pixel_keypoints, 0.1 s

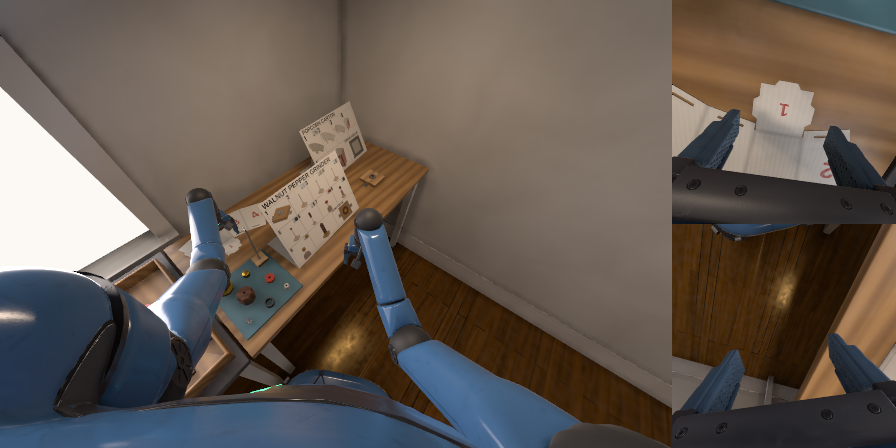R 89 134 789, 0 63 77, -98 -14 12, 94. L -454 58 918, 0 63 78, -63 60 -49, 94. Base. Camera 806, 0 -63 -77

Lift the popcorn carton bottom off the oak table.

R527526500 L381498528380539526404513524 B500500500
